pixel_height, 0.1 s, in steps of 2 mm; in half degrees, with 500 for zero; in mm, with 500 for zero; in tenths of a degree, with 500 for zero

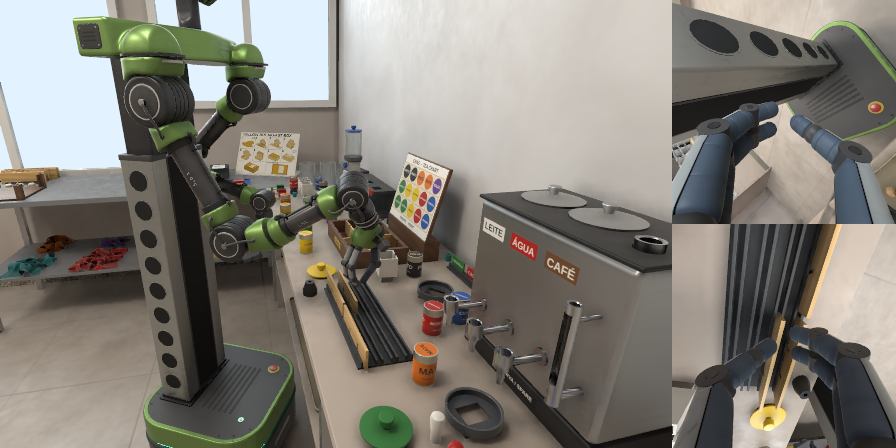R 59 465 886, -17 98 -10, -82 -20 -53, 13, tips 0 -16 145, 12 14 147, -12 14 147. L -353 628 1364, -59 77 -26, 70 64 31, 12, tips 0 15 145, 12 -14 146, -12 -14 147. Base. Camera 1358, 0 34 94, 100 0 0

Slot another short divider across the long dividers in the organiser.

R356291445499521500501t500500500i500499500m500499500 L243257365500500500501t500499500i500500500m500500500 B500500500
